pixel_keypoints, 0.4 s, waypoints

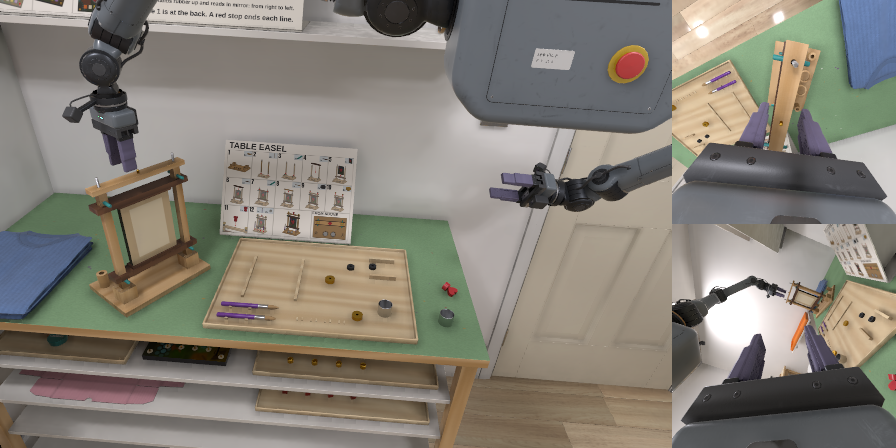R 417 -96 1126, -99 -11 -10, -14 47 87, 56. L -475 -138 989, -5 85 53, -80 -35 49, 42. Base. Camera 1593, 5 -85 -52

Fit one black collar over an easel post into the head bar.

R706450500669430500656454500 L304295490308372491321382491 B500500500
